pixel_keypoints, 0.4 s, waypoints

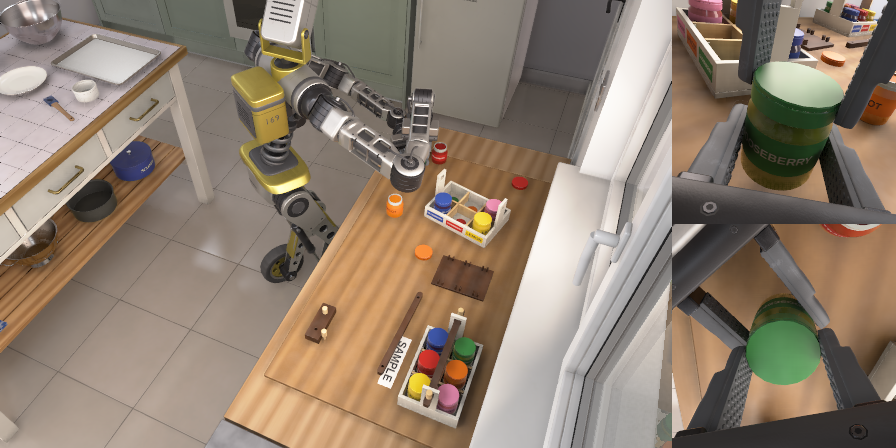R 265 -229 1847, 4 67 74, 99 9 -13, 50. L 268 -200 1879, 27 81 -53, -96 23 -15, 51. Base. Camera 1328, -4 -67 -74

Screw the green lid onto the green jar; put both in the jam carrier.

R583349500572391501589395499 L568369500571410501588404500 B500500500
